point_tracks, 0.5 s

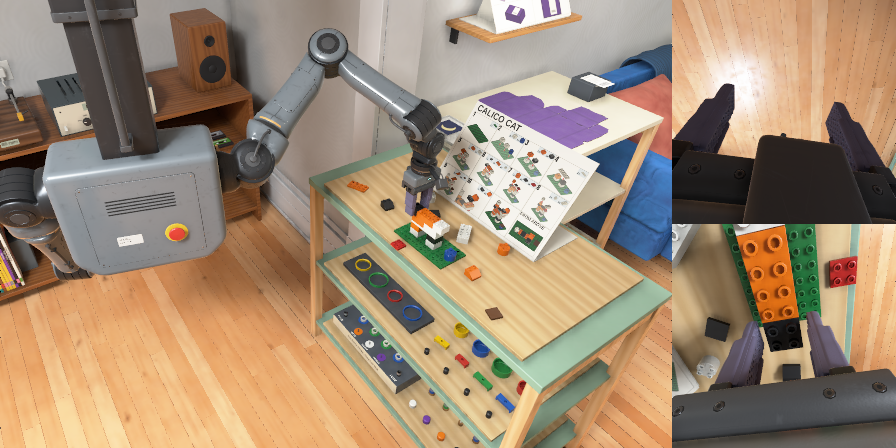R 226 -47 1469, -3 78 63, -82 35 -46, 44. L -766 10 1803, -2 78 62, 95 -17 26, 94. Base. Camera 1755, 2 -78 -62
0: (421.8, 169.6, 1.393)
1: (424.8, 202.2, 1.484)
2: (407.5, 209.8, 1.454)
10: (101.6, 197.5, 1.728)
11: (127.9, 223.2, 1.817)
12: (92.5, 229.0, 1.788)
base: (0.000, 0.000, 0.000)

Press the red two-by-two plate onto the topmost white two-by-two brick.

0: (419.3, 153.8, 1.375)
1: (421.7, 187.3, 1.467)
2: (405.8, 195.8, 1.433)
10: (101.6, 197.6, 1.728)
11: (128.0, 223.2, 1.817)
12: (92.6, 229.1, 1.788)
